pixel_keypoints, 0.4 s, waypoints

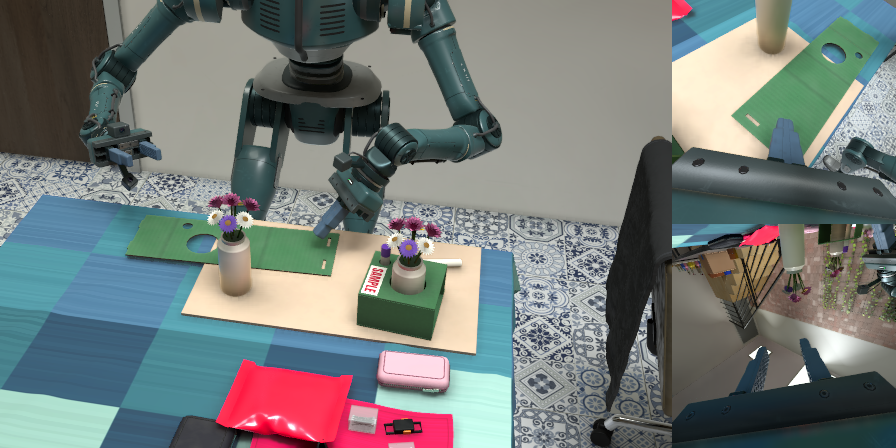R -347 -120 1503, 58 25 -77, 81 -26 53, 44. L -26 12 1540, -64 73 23, -37 -55 75, 0. Camera 962, 3 -81 -59

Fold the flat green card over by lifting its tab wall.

R289376512289443531321423515 L527435500482503501488514499
